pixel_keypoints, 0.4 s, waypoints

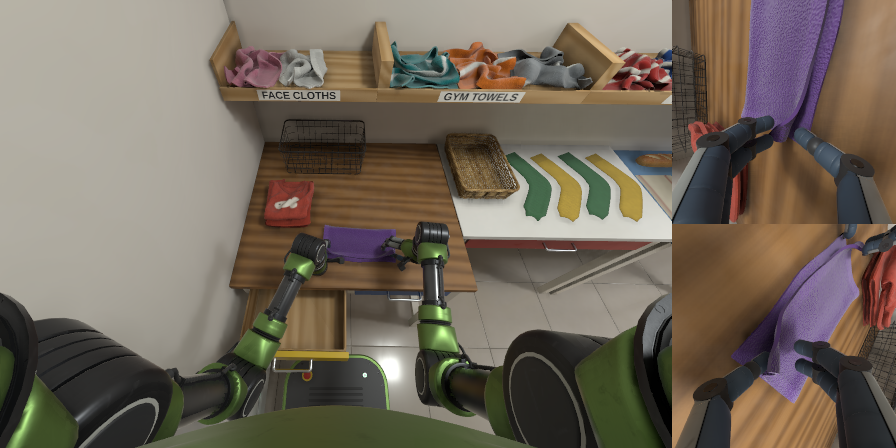R 193 95 925, -51 6 86, -61 -73 -32, 22, tips 0 -20 145, 12 19 147, -12 19 147. L -39 99 924, 16 -17 97, -1 98 17, 22, tips 0 20 146, 12 -19 147, -12 -19 147. Base. Head 0 57. Camera 1639, 0 -54 -84

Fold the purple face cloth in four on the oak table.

R584551467559553469555544473t500500500i500500500m500500500 L480568465487556469487544471t500500500i500500500m500500500 B500500500 E500500
